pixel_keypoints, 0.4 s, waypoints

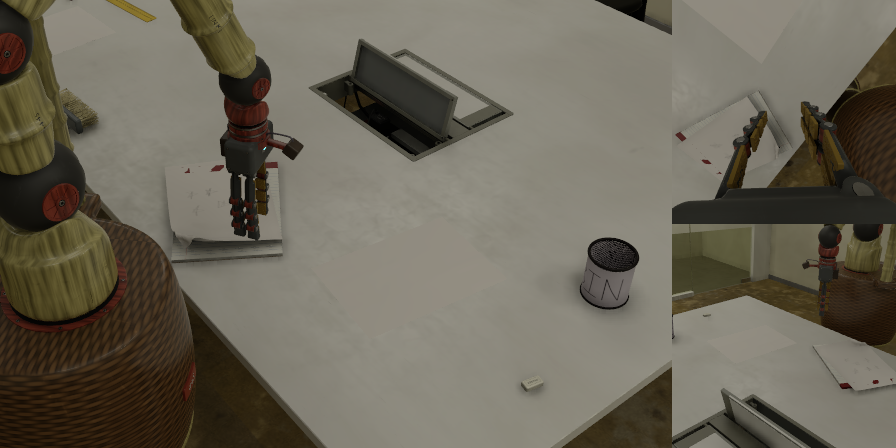R -143 -15 1618, 0 76 64, -34 61 -72, 55. Camera 1165, -1 -77 -64

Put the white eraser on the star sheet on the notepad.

R489443462503507463477547463
